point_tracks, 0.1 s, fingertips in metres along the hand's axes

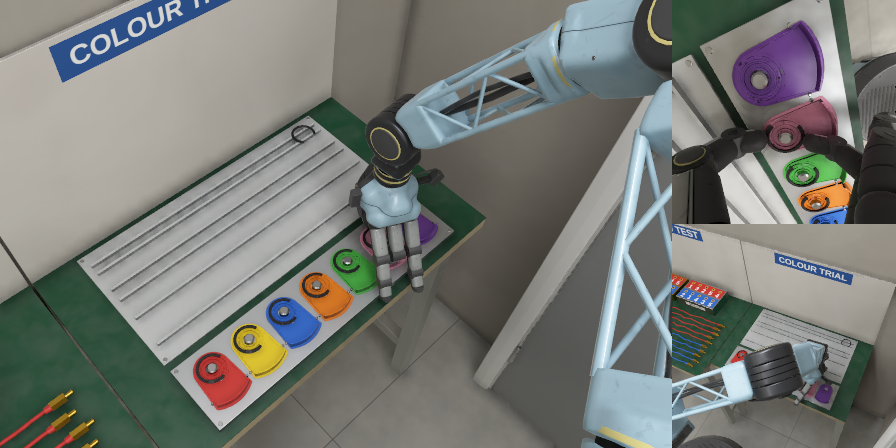R 72 25 1150, -9 59 80, 34 78 -53, 42, tips 0 -32 156, 30 117 164, 0 33 157, -30 118 163. Camera 951, 6 -58 -81
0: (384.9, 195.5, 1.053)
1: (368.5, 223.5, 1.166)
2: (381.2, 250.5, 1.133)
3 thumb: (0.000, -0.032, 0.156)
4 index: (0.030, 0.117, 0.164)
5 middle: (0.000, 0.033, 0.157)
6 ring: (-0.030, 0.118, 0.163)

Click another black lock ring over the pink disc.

0: (383.8, 201.7, 1.068)
1: (369.0, 231.8, 1.176)
2: (378.6, 252.3, 1.151)
3 thumb: (0.000, -0.031, 0.157)
4 index: (0.030, 0.121, 0.160)
5 middle: (0.000, 0.029, 0.159)
